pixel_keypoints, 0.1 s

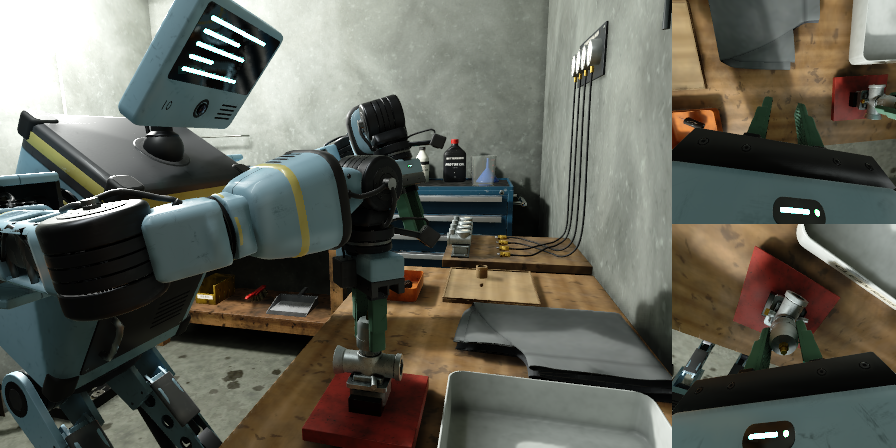R 46 152 618, 3 98 17, 38 15 -91, 34. L 146 3 834, 30 96 -1, -55 16 -82, 32. Base. Camera 376, -3 -98 -18

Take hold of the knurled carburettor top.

R530542502525662495539680509 B500500500
